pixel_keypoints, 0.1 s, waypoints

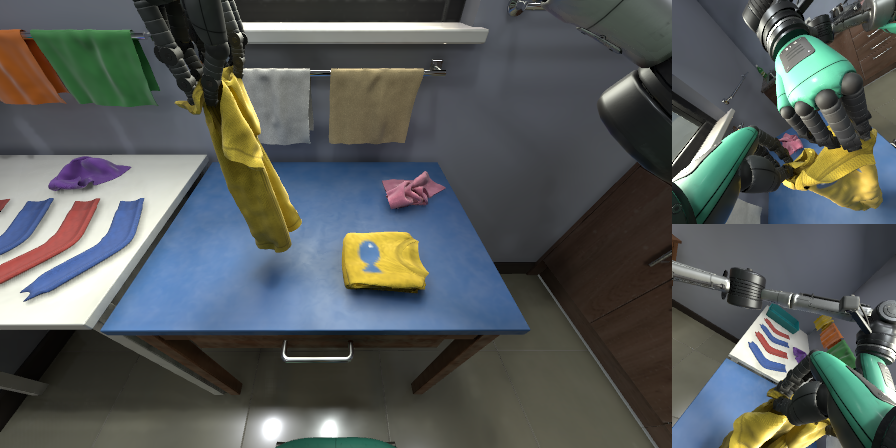R -155 -149 271, -18 68 71, -98 -20 -5, 0, tips 14 36 125, 21 50 125, 4 52 126, -12 47 122, -27 49 110. L -159 -228 352, 16 68 72, -98 21 2, 0, tips 17 -47 124, 23 -61 126, 2 -49 125, -12 -48 122, -28 -50 109. Base. Head 0 33. Camera 1217, 0 -70 -71

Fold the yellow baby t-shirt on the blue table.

R330098499t506539479i497478489m501489494r500501500l500500500 L342111503385269502399265502t503467480i497523491m503509495r500499500l500500500 B500500500 E499500
